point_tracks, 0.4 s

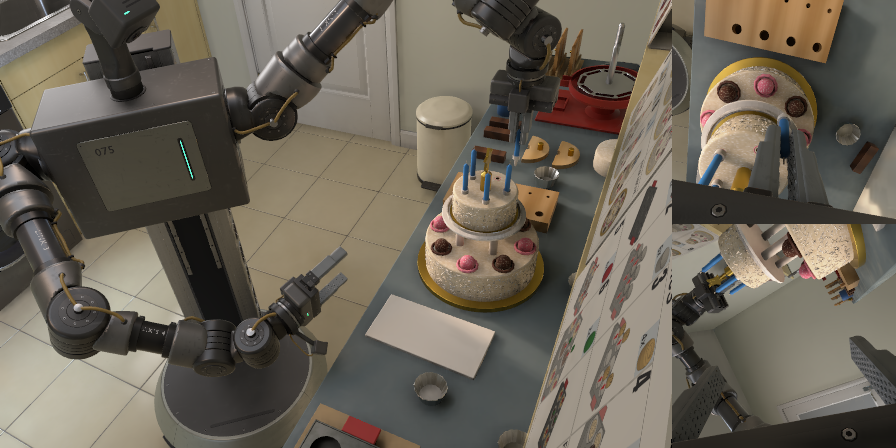R 7 83 1109, 71 -62 32, 2 47 88, 110. L 346 -166 1102, 11 74 66, 88 24 -42, 8. Base. Camera 1758, -10 -74 -66
0: (292.3, 309.0, 1.071)
1: (338.3, 252.3, 1.052)
2: (339.0, 279.8, 1.167)
10: (524.5, 77.7, 1.022)
11: (525.4, 136.5, 1.096)
12: (510.4, 133.8, 1.108)
base: (0.000, 0.000, 0.000)

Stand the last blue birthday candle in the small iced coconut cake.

0: (292.1, 309.0, 1.071)
1: (338.2, 252.3, 1.052)
2: (338.9, 279.8, 1.167)
10: (506.4, 81.4, 0.985)
11: (506.1, 141.7, 1.060)
12: (495.0, 139.7, 1.068)
